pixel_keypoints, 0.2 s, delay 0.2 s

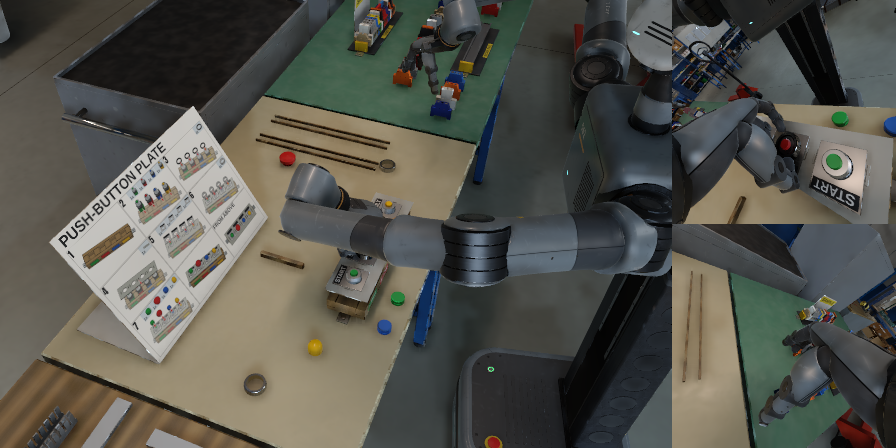R 214 -367 1557, 0 71 71, -45 -63 63, 96, tips 17 -13 122, 29 106 123, 6 107 125, -18 107 121. L 59 50 1255, 1 72 70, -90 32 -31, 25, tips 17 -17 108, 27 -75 109, 6 -43 74, -13 -41 66. Base. Camera 991, 0 -71 -71

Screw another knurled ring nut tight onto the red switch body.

R589215500 L528472498525548493528527504t499500499i500499500m500500500r500500500 B500500500
